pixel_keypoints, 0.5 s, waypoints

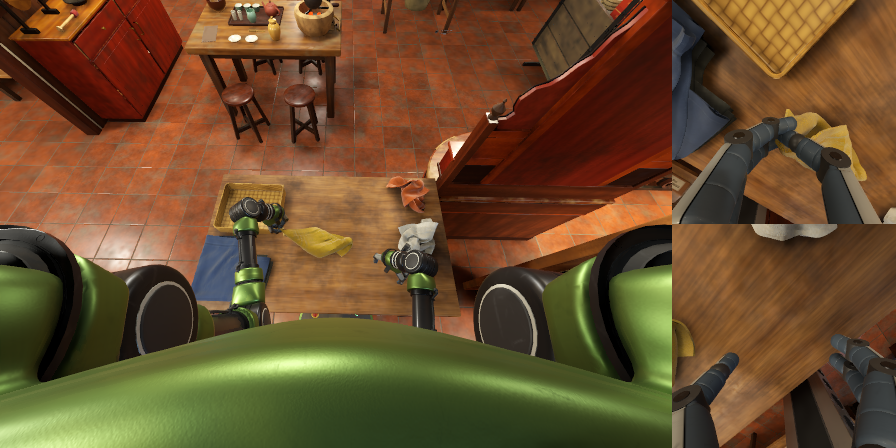R 204 180 876, 5 45 89, 76 56 -33, 100, tips 0 -59 145, 12 58 147, -12 58 147. L -235 13 941, 0 41 91, 80 -55 25, 0, tips 0 -1 143, 12 5 143, -12 -6 147. Base. Head 0 66. Camera 1811, 0 -41 -91

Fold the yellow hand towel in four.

R556553500539554498563581502t500500500i500501500m500501500 L432488520443502520436509516t500473480i500518488m500530482 B500500500 E501500
